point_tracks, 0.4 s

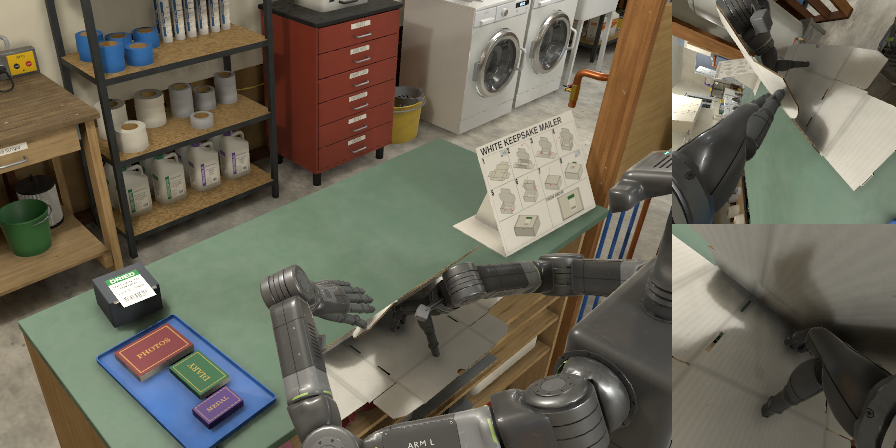R 174 253 1430, 2 86 51, -68 -37 64, 96, tips 15 -12 123, 21 106 124, 5 107 125, -13 107 122, -28 103 103. L -22 205 1308, -18 56 81, -88 27 -39, 30, tips 57 -104 73, 27 -144 96, 4 -154 102, -18 -145 98, -40 -120 89. Base. Camera 1869, 1 -84 -54
0: (416.0, 293.9, 1.369)
1: (434.1, 350.3, 1.393)
2: (394.4, 325.2, 1.467)
3: (0.015, -0.012, 0.123)
4: (0.021, 0.106, 0.124)
5: (0.005, 0.107, 0.125)
6: (-0.013, 0.107, 0.122)
7: (-0.028, 0.103, 0.103)
10: (334.6, 296.7, 1.211)
11: (312.8, 328.7, 1.298)
12: (334.9, 320.3, 1.317)
13: (0.057, -0.104, 0.073)
14: (0.027, -0.144, 0.096)
15: (0.004, -0.154, 0.102)
16: (-0.018, -0.145, 0.098)
17: (-0.040, -0.120, 0.089)
base: (0.000, 0.000, 0.000)

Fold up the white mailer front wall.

0: (415.2, 297.3, 1.374)
1: (433.8, 352.8, 1.397)
2: (396.3, 330.7, 1.468)
4: (0.021, 0.106, 0.125)
5: (0.006, 0.096, 0.127)
7: (-0.028, 0.105, 0.102)
10: (336.0, 298.9, 1.210)
11: (313.9, 330.5, 1.297)
12: (336.5, 322.2, 1.317)
13: (0.059, -0.103, 0.074)
14: (0.027, -0.145, 0.095)
16: (-0.018, -0.144, 0.097)
17: (-0.040, -0.123, 0.085)
